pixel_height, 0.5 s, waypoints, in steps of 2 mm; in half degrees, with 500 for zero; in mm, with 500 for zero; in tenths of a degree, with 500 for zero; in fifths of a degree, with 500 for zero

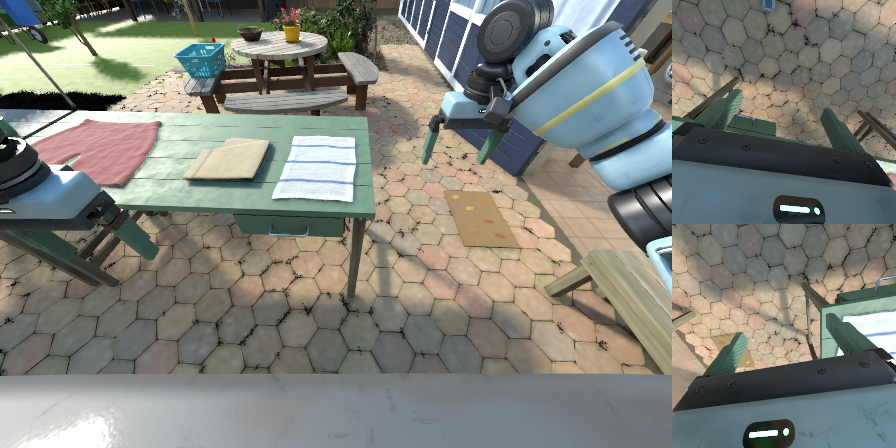R 251 274 414, 0 100 1, -100 0 0, 110. L -326 266 175, 0 100 0, -100 0 0, 110. Base. Head 0 50. Camera 1345, 0 77 64, 100 0 0

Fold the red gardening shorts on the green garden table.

R453156536500500500500 L105249539500500500500 B521567496 E500500
